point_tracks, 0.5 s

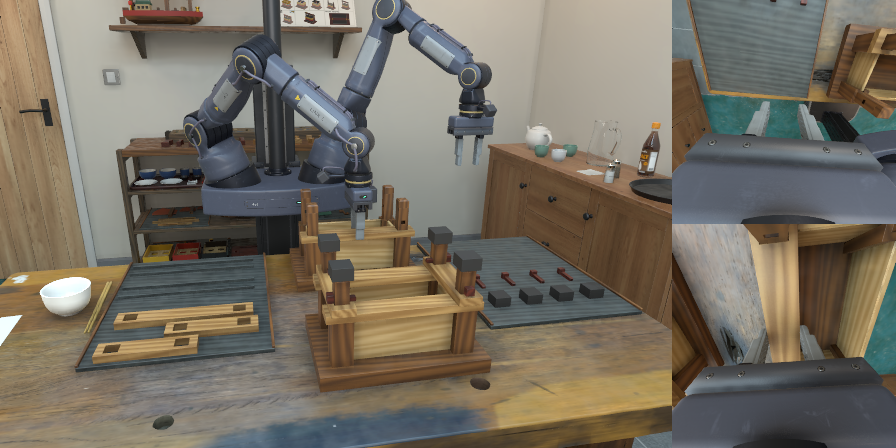R 55 18 1219, 0 94 33, -18 -33 93, 43. L 361 -174 1325, 0 94 33, -98 6 -17, 40. Base. Camera 562, 0 -94 -34
0: (357.1, 184.2, 1.179)
1: (359.3, 234.5, 1.190)
2: (353.9, 225.9, 1.248)
10: (470.3, 115.4, 1.285)
11: (456.0, 160.1, 1.320)
12: (476.4, 159.4, 1.330)
base: (0.000, 0.000, 0.000)

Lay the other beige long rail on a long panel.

0: (357.2, 184.0, 1.179)
1: (359.9, 235.2, 1.184)
2: (353.4, 224.9, 1.254)
10: (470.3, 115.4, 1.285)
11: (456.0, 160.2, 1.320)
12: (476.5, 159.4, 1.330)
